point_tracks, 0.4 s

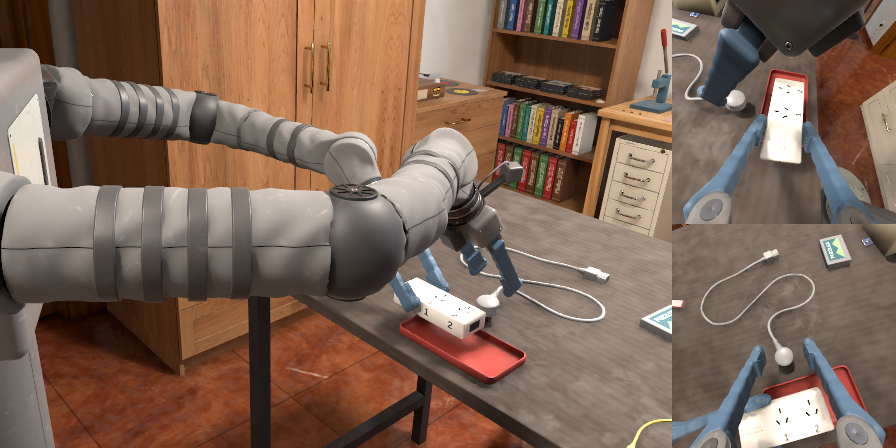R 249 79 1019, 44 63 63, 54 37 -75, 59. L 139 109 1017, 46 86 -22, -75 24 -62, 54. Camera 558, 4 -92 -40
0: (468.9, 224.9, 0.943)
1: (474.8, 262.3, 1.049)
2: (511.4, 284.0, 0.989)
10: (387.0, 226.4, 1.043)
11: (407.5, 299.3, 0.994)
12: (438.5, 284.9, 1.040)

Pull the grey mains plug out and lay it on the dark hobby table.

0: (496.1, 199.6, 0.863)
1: (504.0, 239.3, 0.970)
2: (535.5, 269.9, 0.909)
10: (404.2, 246.8, 1.023)
11: (428.7, 321.1, 0.977)
12: (455.0, 307.3, 1.017)
